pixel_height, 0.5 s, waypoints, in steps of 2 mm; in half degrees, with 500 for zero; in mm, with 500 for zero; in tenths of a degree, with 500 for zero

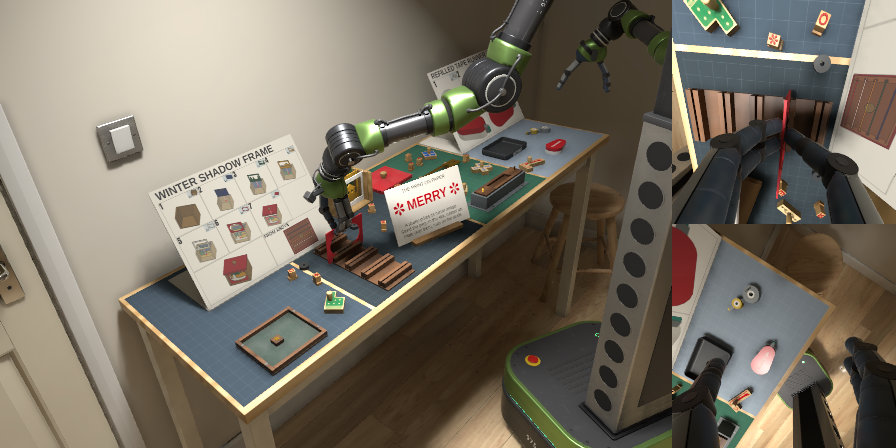R 767 574 1743, -4 99 12, 98 6 -17, 126, tips 0 -75 146, 12 74 147, -12 74 147. L -60 672 1128, 5 100 -5, -69 7 72, 0, tips 0 8 146, 12 -9 147, -12 -9 147. Base. Camera 1590, -5 51 86, 100 9 0

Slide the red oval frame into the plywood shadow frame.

R582085508500500500500 L334209482500500500500t500482490i500514493m500514493 B500500500
